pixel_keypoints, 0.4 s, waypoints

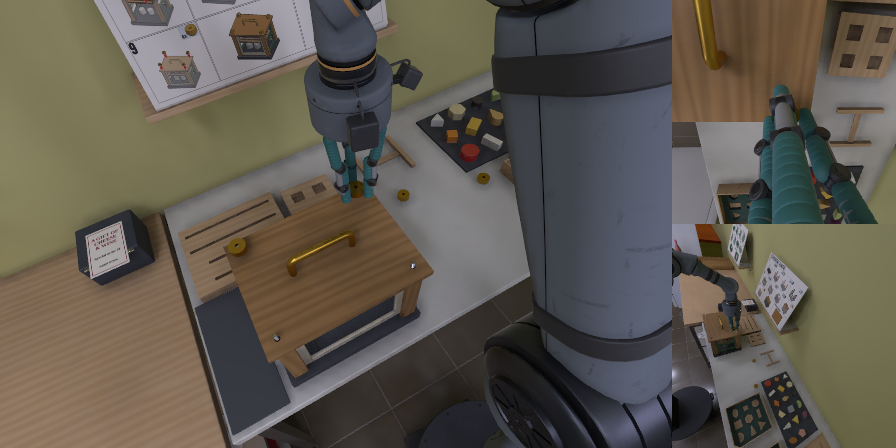R 30 -57 562, 9 56 82, -95 -20 24, 25. Base. Camera 670, -9 -56 -82

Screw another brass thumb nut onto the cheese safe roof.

R516352510526443513513440503
